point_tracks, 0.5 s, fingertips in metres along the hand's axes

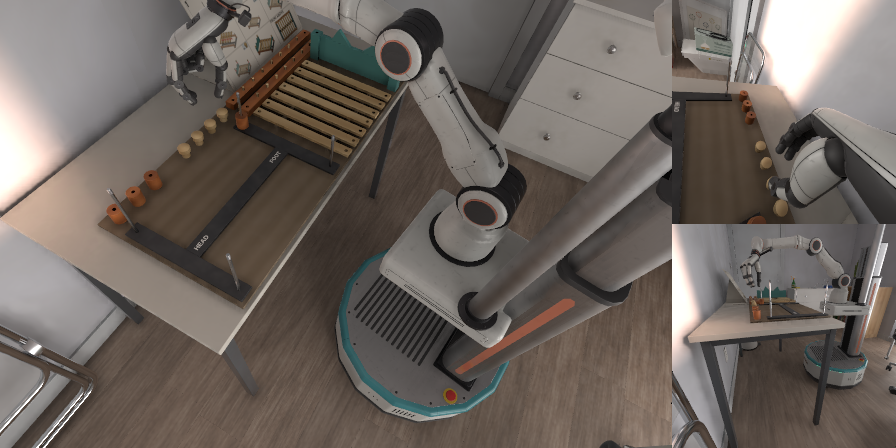R -330 -329 978, -2 65 76, -96 21 -20, 42, tips 21 35 177, 34 98 178, 9 98 178, -14 57 94, -30 55 84. Base. Camera 1617, 8 -53 -84
0: (191.4, 44.4, 0.887)
1: (216.3, 90.3, 0.984)
2: (191.1, 93.7, 0.972)
3 thumb: (0.021, 0.035, 0.177)
4 index: (0.034, 0.098, 0.178)
5 middle: (0.009, 0.098, 0.178)
6 ring: (-0.014, 0.057, 0.094)
7 little: (-0.030, 0.055, 0.084)
base: (0.000, 0.000, 0.000)

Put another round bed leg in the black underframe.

0: (156.7, 86.9, 0.852)
1: (184.5, 128.7, 0.954)
2: (157.9, 128.9, 0.947)
4 index: (0.034, 0.099, 0.178)
5 middle: (0.009, 0.097, 0.178)
6 ring: (-0.014, 0.057, 0.093)
